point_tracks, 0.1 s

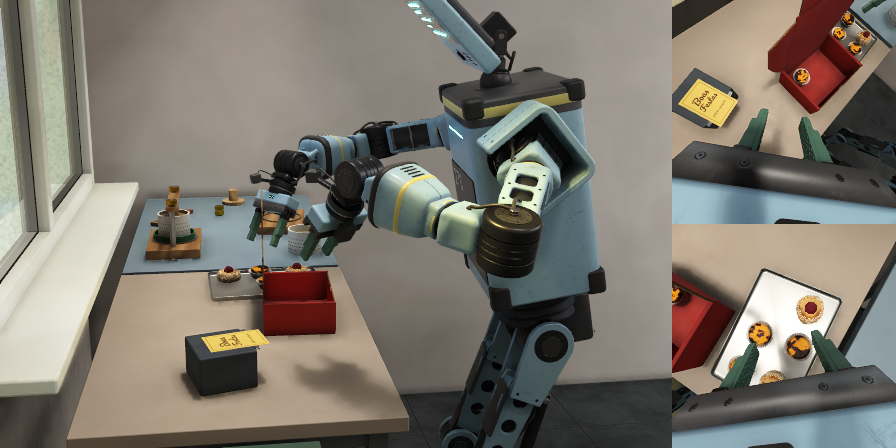R -186 38 2145, -34 93 -14, -75 -18 64, 74. L -38 53 1650, -39 66 64, 76 -16 63, 44. Base. Camera 703, 0 -97 -26
0: (278.4, 194.4, 2.162)
1: (274.7, 241.4, 2.115)
2: (249.3, 234.5, 2.175)
10: (339.7, 208.8, 1.573)
11: (328.3, 247.1, 1.670)
12: (303.0, 253.1, 1.630)
base: (0.000, 0.000, 0.000)

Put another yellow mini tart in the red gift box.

0: (273.8, 199.2, 2.178)
1: (271.6, 246.1, 2.131)
2: (245.1, 239.4, 2.187)
10: (339.6, 208.9, 1.573)
11: (328.2, 247.1, 1.670)
12: (302.9, 253.2, 1.630)
